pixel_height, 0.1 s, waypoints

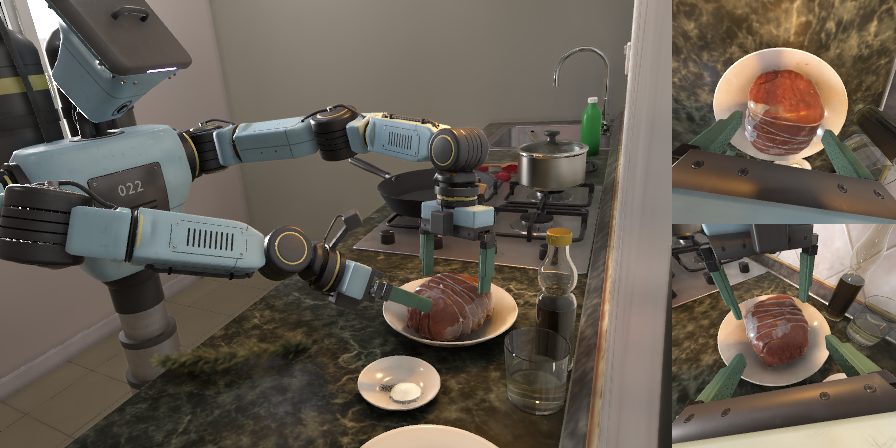R 64 375 673, 82 54 19, 37 -25 -89, 110. L 154 372 719, -10 98 -15, 59 -6 -80, 110. Camera 451, -4 34 94, 99 12 0

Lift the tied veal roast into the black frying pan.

R414301062500497500500 L453288058500497500500
